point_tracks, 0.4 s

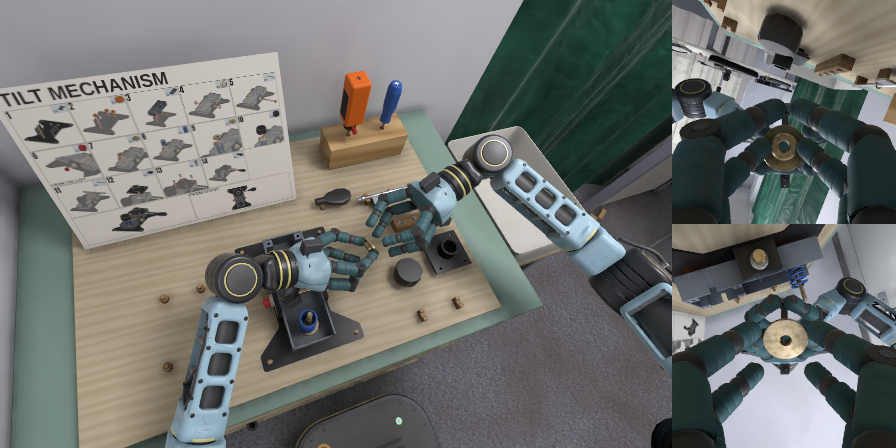R 83 19 615, -80 60 -2, 47 61 -64, 32, tips 19 -24 131, 19 24 131, -19 24 131, -19 -24 131. L 43 57 619, 84 -8 53, -46 -61 64, 2, tips 19 11 129, 19 -7 127, -19 -18 131, -19 18 131. Base. Camera 692, 11 -47 -87
0: (439.1, 192.2, 0.617)
1: (375.2, 225.0, 0.631)
2: (392.3, 244.2, 0.598)
3: (0.019, -0.024, 0.131)
4: (0.019, 0.024, 0.131)
5: (-0.019, 0.024, 0.131)
6: (-0.019, -0.024, 0.131)
10: (297.3, 266.0, 0.555)
11: (356.7, 252.1, 0.626)
12: (363.1, 260.5, 0.612)
13: (0.019, 0.011, 0.129)
14: (0.019, -0.007, 0.127)
15: (-0.019, -0.018, 0.131)
16: (-0.019, 0.018, 0.131)
base: (0.000, 0.000, 0.000)

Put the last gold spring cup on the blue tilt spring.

0: (432.2, 198.3, 0.615)
1: (368.2, 230.8, 0.630)
2: (384.7, 250.3, 0.596)
3: (0.019, -0.025, 0.131)
4: (0.019, 0.025, 0.131)
10: (297.7, 265.6, 0.555)
11: (357.1, 251.9, 0.625)
12: (363.4, 260.2, 0.612)
15: (-0.019, -0.007, 0.128)
16: (-0.019, 0.008, 0.127)
